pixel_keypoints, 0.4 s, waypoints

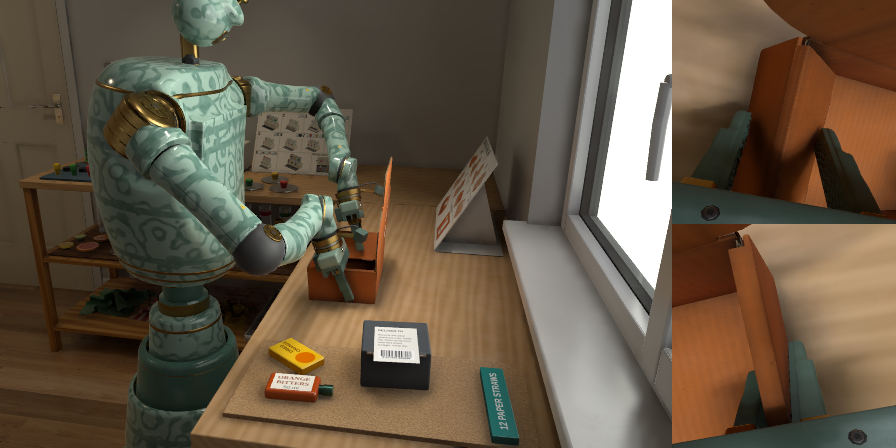R 30 162 1342, 36 90 25, -16 32 -93, 9. L 66 59 1545, 23 97 -2, -14 1 -99, 50. Base. Camera 610, 1 -95 -32

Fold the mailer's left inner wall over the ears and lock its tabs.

R493535500513599498511606502 L509483489524550516527537508 B500500500
